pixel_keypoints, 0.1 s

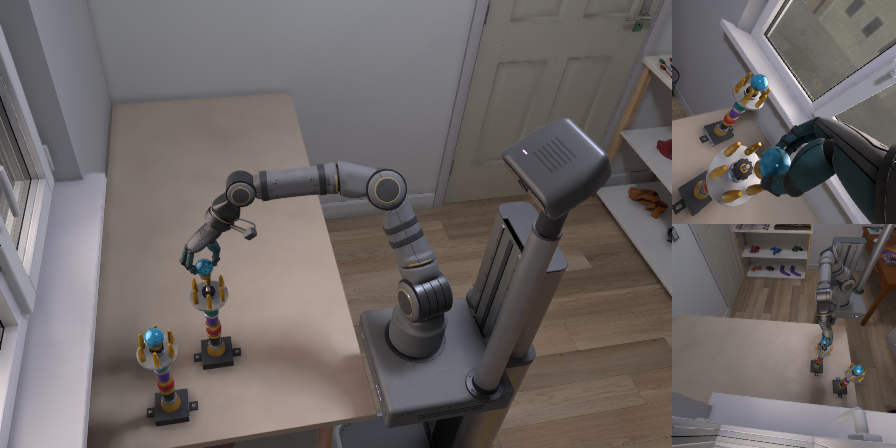R -304 95 1458, -5 71 70, -89 28 -35, 34, tips 13 14 105, 20 61 105, 6 61 105. Base. Camera 1453, 5 -71 -70

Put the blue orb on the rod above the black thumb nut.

R363515500376565499360574502t501518497i499491498m500491497 B500500500
